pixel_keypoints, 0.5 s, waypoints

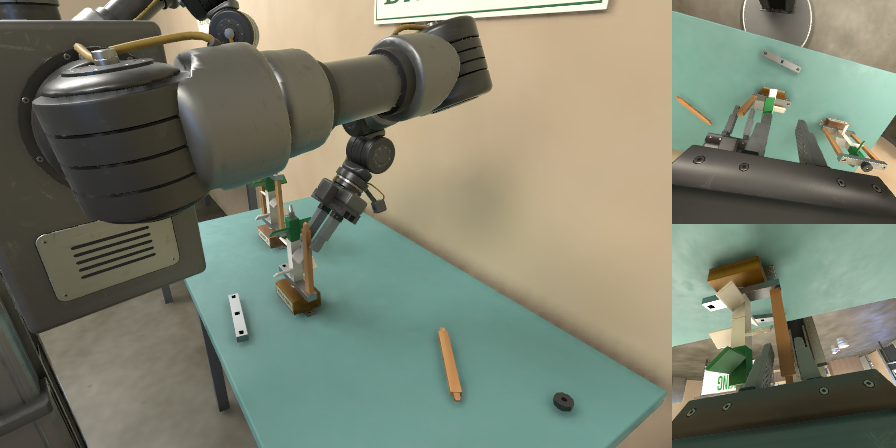R -48 34 764, -55 83 2, 52 36 -78, 30. L -162 -126 735, 2 90 43, -52 -36 78, 34. Base. Camera 531, -2 -90 -43

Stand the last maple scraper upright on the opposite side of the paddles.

R524419504 L406299499409394499419404499 B500500500
